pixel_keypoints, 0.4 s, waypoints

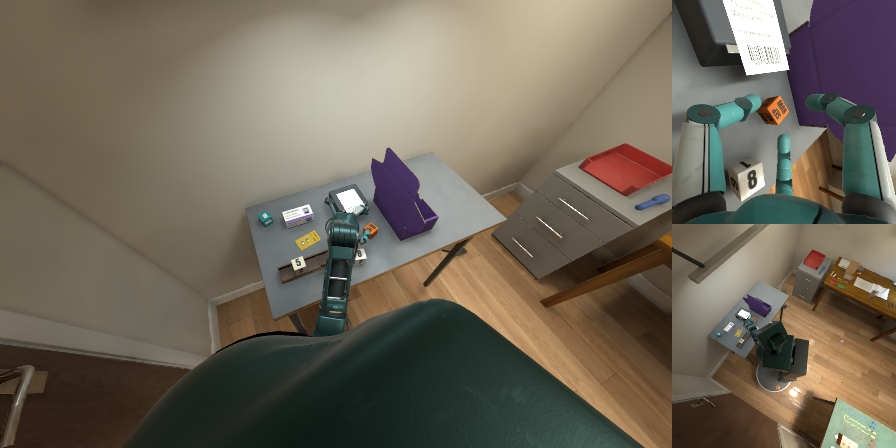R 85 -5 770, 56 -14 82, 83 7 -55, 62, tips 0 -39 152, 33 19 153, -34 20 153. Base. Head -44 54. Camera 1518, 0 -59 -81

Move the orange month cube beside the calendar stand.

R514503519523495511541498516t500499500i500500500m500500500 B500500500
